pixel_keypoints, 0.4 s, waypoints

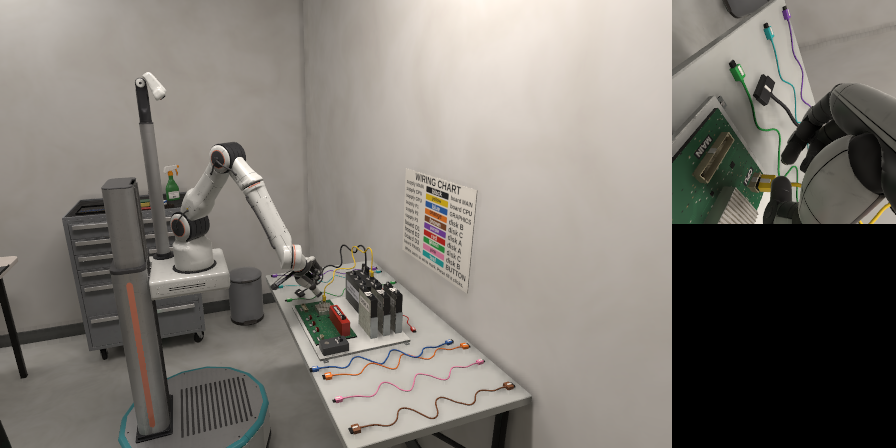R -73 272 1661, 56 71 43, -33 -28 90, 6, tips 24 47 155, 25 87 157, 9 62 105, -14 57 94, -31 55 84. Base. Camera 814, -1 -96 -29

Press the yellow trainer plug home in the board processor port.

R459580500483605498480599504t500493500i499507500m500500500r500500500l500500500 B500500500
